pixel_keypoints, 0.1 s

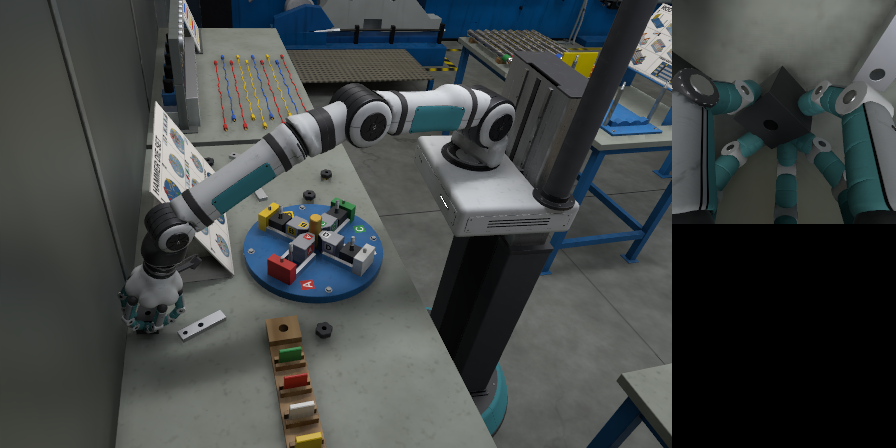R -388 196 978, -38 76 53, 2 58 -81, 29, tips 0 -42 146, 30 -9 145, 6 11 145, -5 12 143, -25 -6 146. Base. Camera 835, 8 -78 -62

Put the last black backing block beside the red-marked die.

R333560497328613496320630508t500529488i467509480m483473474r509477483l536506476 B500500500
